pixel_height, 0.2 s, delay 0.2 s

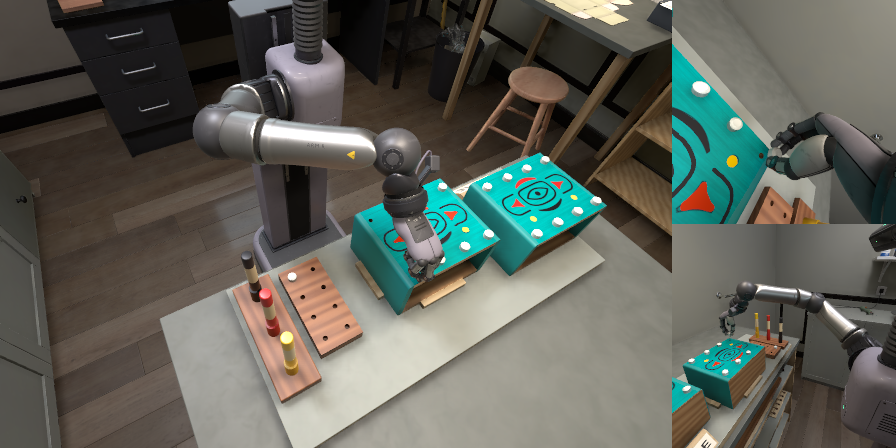R 157 528 312, -1 100 0, 49 1 -87, 10, tips 13 27 105, 21 49 106, 5 51 106, -9 35 48. Base. Camera 708, 4 80 60, 100 -4 0

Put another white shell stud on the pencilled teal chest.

R414267172500500500490t501508498i499497499m501496498r500500500 B500500500
